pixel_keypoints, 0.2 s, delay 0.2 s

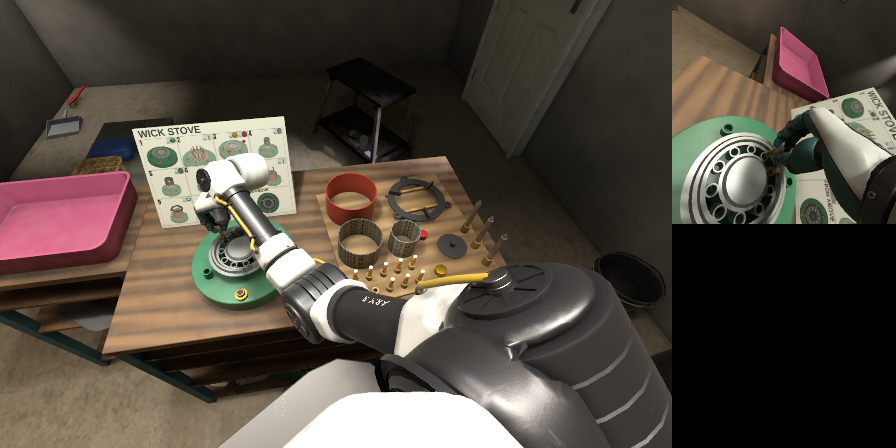R -296 7 785, -5 61 79, -98 -17 8, 0, tips 14 39 124, 24 55 125, 6 50 125, -10 43 56, -22 42 51. Base. Head -39 52. Camera 775, 0 -62 -79

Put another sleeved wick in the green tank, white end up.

R370454498t502506498i497492497m500500500r500500500l500500500 B500500500 E500500
